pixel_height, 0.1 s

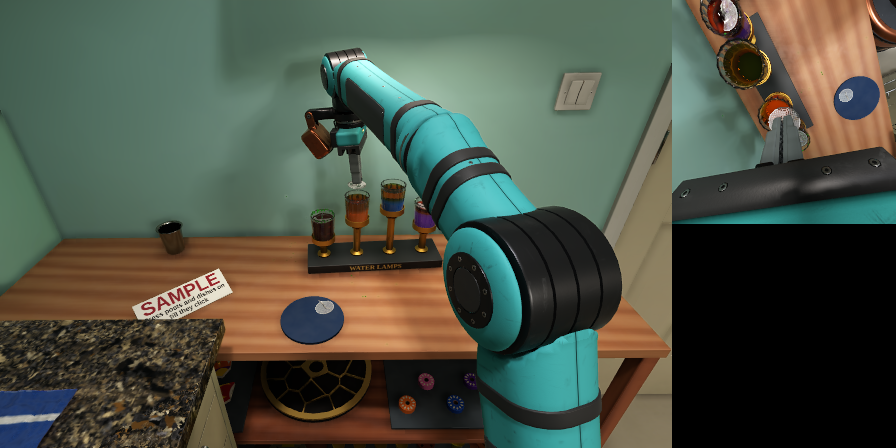R 41 363 787, 11 99 -3, -20 -1 -98, 2. Base. Camera 609, -1 53 85, 100 2 0

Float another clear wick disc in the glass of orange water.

R356179232500500500498 B500500500
